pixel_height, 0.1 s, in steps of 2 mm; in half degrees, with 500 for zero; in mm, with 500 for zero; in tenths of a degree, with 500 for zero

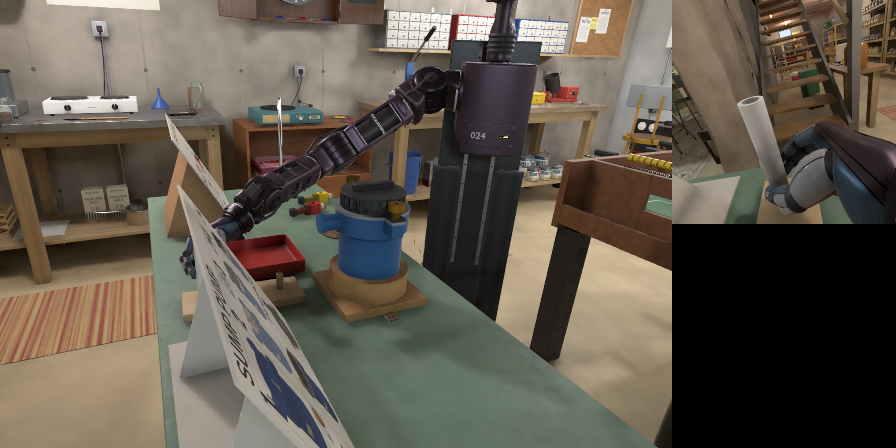R -231 371 688, 5 59 -80, -100 0 -6, 18, tips 12 22 105, 20 53 105, 6 53 106, -8 34 55, -18 33 50. Base. Camera 1245, 1 37 93, 100 -3 0

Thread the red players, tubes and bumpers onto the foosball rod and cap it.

R200258448500500500483t501513496i500497499m500497498r500500497l500500498 B500500500
